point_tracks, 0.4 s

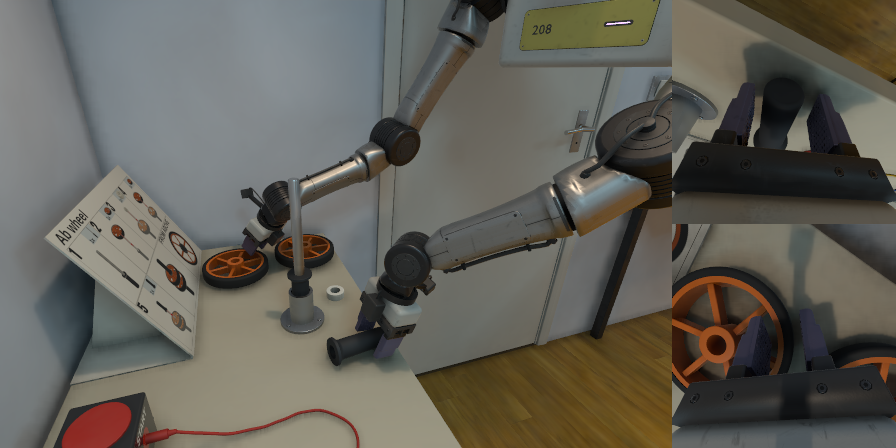R -215 54 941, -51 62 60, 49 -36 79, 32. L 71 204 647, -29 86 42, 46 51 -73, 54. Base. Camera 475, -1 -91 -40
0: (271.8, 214.7, 0.870)
1: (246.6, 247.5, 0.921)
2: (259.8, 239.5, 0.962)
10: (398.3, 283.4, 0.597)
11: (385.6, 351.5, 0.620)
12: (363.6, 321.3, 0.674)
base: (0.000, 0.000, 0.000)

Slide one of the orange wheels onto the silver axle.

0: (272.3, 220.8, 0.876)
1: (247.1, 253.0, 0.927)
2: (260.3, 244.9, 0.968)
10: (397.9, 283.5, 0.597)
11: (385.2, 351.7, 0.620)
12: (363.3, 321.4, 0.674)
